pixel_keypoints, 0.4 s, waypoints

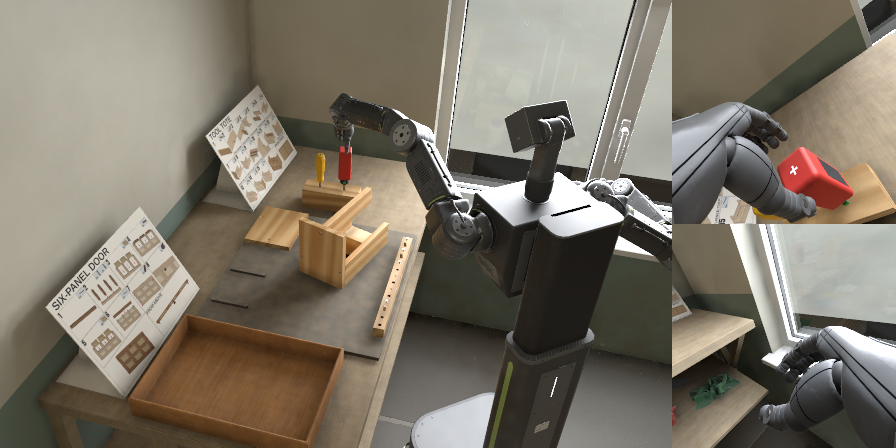R 734 -82 2215, -83 49 29, -10 -63 77, 33, tips 12 16 105, 17 62 105, 3 62 105, -10 63 102, -23 65 92. L 36 -257 2188, -2 81 58, -5 58 -81, 62, tips 12 -2 105, 18 -77 105, 4 -77 105, -11 -77 102, -24 -78 91. Base. Camera 2134, 2 -81 -58

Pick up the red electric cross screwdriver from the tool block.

R755434500t500500500i500500500m500500500r500500500l500500500 L510361520510420518510399521t500500500i500500500m500500500r500500500l500499500
